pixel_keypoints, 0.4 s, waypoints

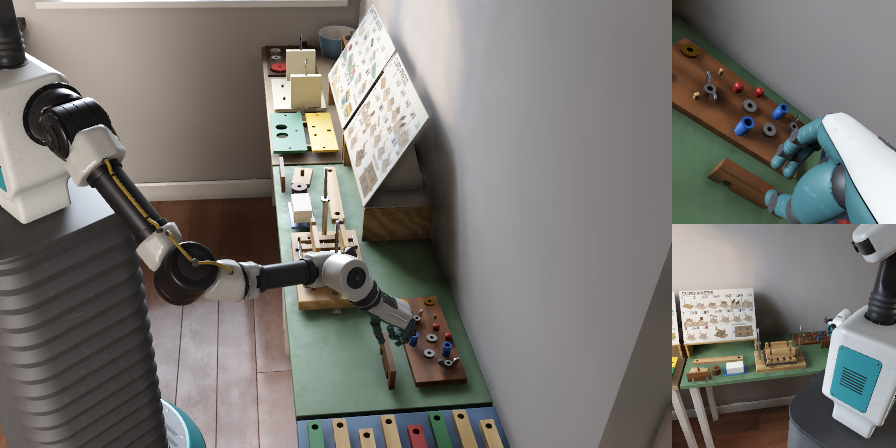R 116 246 1587, -3 82 57, 99 -4 11, 20, tips 15 30 125, 23 65 126, 6 64 125, -10 40 66, -22 39 60. Base. Camera 1195, 3 -82 -57

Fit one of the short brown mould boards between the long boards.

R555626513540688512561687513t500500500i500500500m500501501r500500500l500500500 B500500500
